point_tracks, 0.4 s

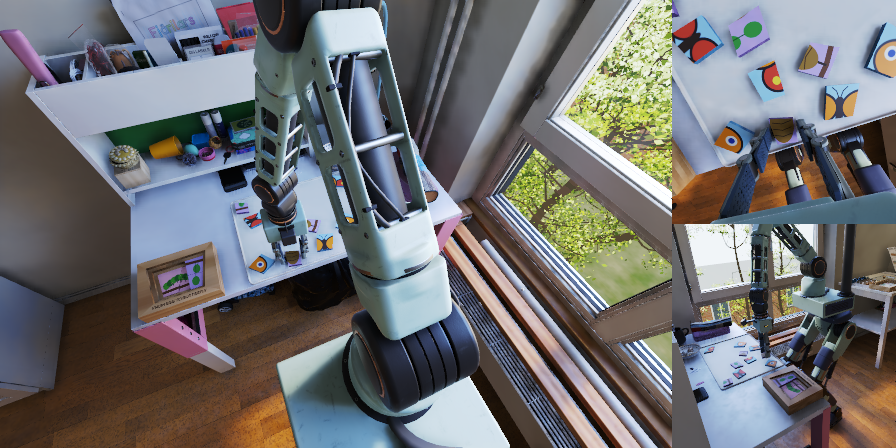R -118 82 794, 0 57 82, 95 -24 17, 46. Base. Head -22 55. Camera 728, 0 -57 -82
0: (285.4, 228.5, 0.696)
1: (279.4, 256.5, 0.788)
2: (303.4, 250.1, 0.800)
base: (0.000, 0.000, 0.000)
head: (-0.383, 0.960)

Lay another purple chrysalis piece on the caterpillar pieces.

0: (285.7, 228.7, 0.696)
1: (281.6, 256.1, 0.790)
2: (301.6, 250.8, 0.799)
